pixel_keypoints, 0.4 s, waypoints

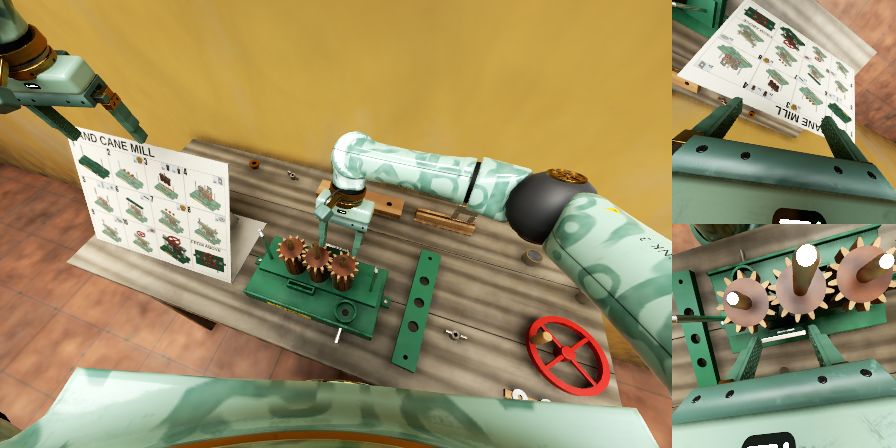R 6 49 586, -12 80 59, -94 -27 18, 65. L -398 -156 450, 0 44 90, -100 -5 3, 110. Base. Camera 622, 0 -57 -82

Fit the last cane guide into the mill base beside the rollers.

R532430433542512448503496450 L197261500 B500500500
